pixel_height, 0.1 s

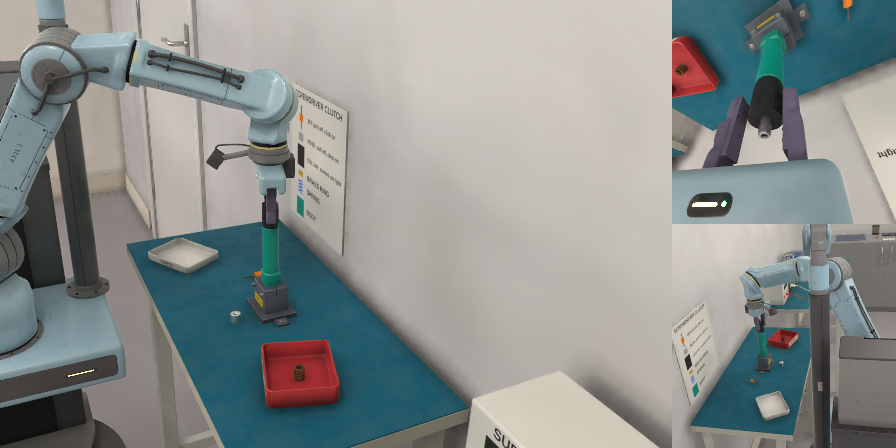R -103 469 1106, -1 100 1, -17 -1 98, 35. Base. Camera 669, 1 41 91, 100 -3 0

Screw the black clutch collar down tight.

R269207199500512500465 B500500500
